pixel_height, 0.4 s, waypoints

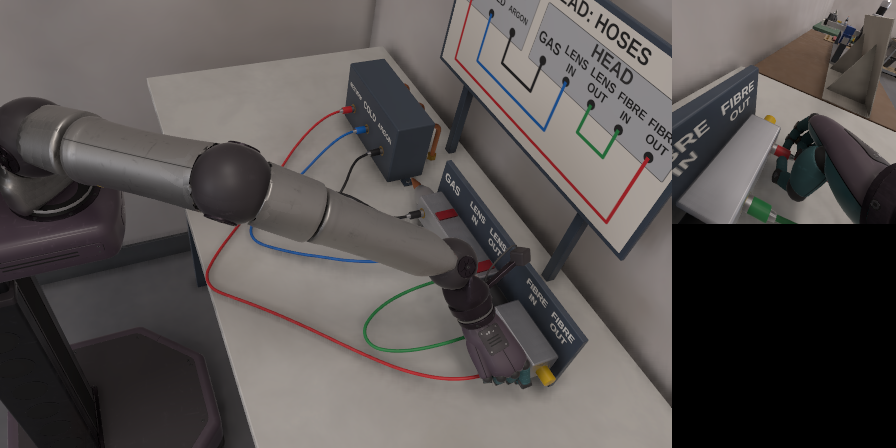R 358 831 458, 34 93 15, 42 0 -91, 3, tips 19 34 106, 18 58 108, 7 45 62, -10 43 56, -22 42 51. Base. Camera 874, 6 74 67, 100 -9 0

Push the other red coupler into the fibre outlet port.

R504368044500497500497t501513493i503486492m500500500r500500500l500500500 B500500500
